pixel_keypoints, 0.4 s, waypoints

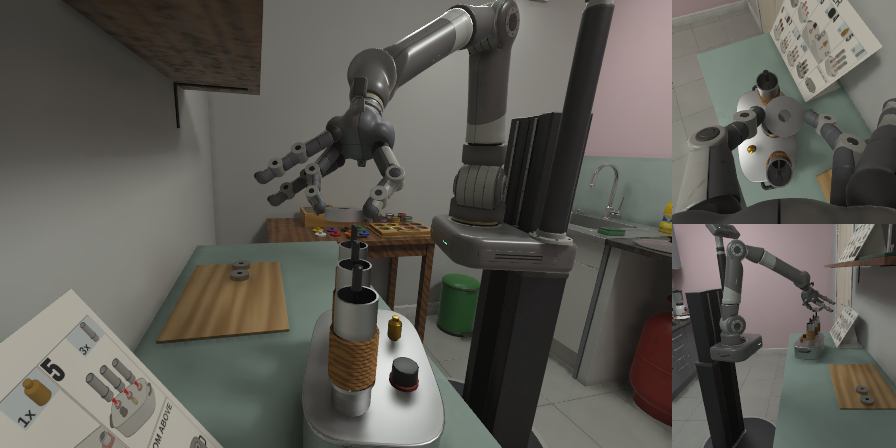R 15 -32 457, -20 86 -47, -97 -11 21, 51, tips 0 -38 177, 30 125 157, 0 37 180, -30 124 157. Base. Camera 419, 4 -97 -24

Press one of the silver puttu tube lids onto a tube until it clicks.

R542398447551499443511494437t500504499i500500500m500493499r500500500
